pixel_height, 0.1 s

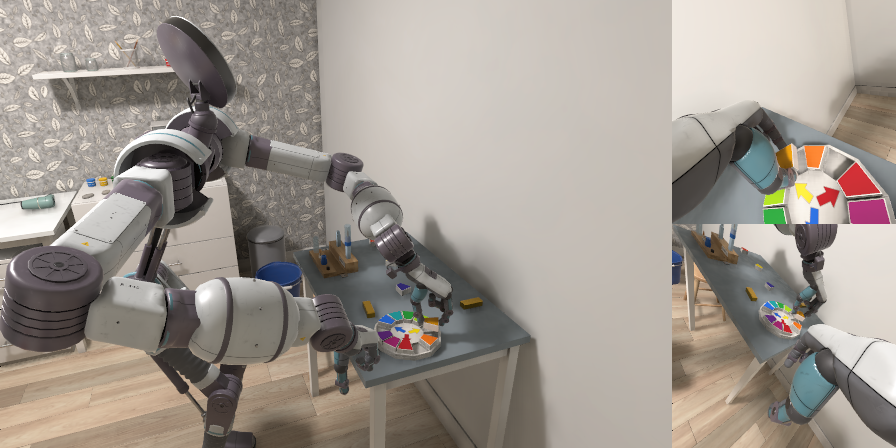R 28 725 788, 0 100 0, 66 0 75, 46, tips 21 12 153, 22 103 155, 9 54 93. L 252 761 1045, -1 100 1, -98 -1 19, 22, tips 22 -28 153, 23 -85 155, 9 -56 79. Base. Camera 828, -1 40 92, 100 3 0

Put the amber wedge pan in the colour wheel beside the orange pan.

R357374104500500500501t500500500i500500500m500500500 L431321064499500500485t502482496i502516496m500500500 B500500500
